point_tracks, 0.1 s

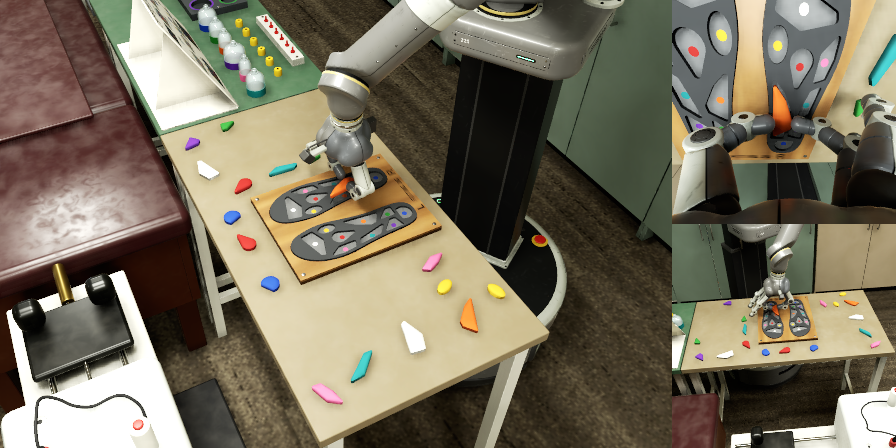R 20 -85 1392, 0 59 81, -54 -68 50, 19, tips 0 -23 158, 30 106 171, 0 19 160, -30 106 170. Base. Camera 986, -1 -69 -72
0: (345.4, 141.4, 1.296)
1: (350.0, 187.7, 1.383)
2: (339.6, 175.3, 1.402)
3: (0.000, -0.023, 0.158)
4: (0.030, 0.106, 0.171)
5: (0.000, 0.019, 0.160)
6: (-0.030, 0.106, 0.170)
base: (0.000, 0.000, 0.000)

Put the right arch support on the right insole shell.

0: (345.4, 143.2, 1.299)
1: (348.0, 187.0, 1.390)
2: (341.5, 179.3, 1.402)
3: (0.000, -0.022, 0.157)
5: (0.000, 0.016, 0.159)
6: (-0.030, 0.106, 0.171)
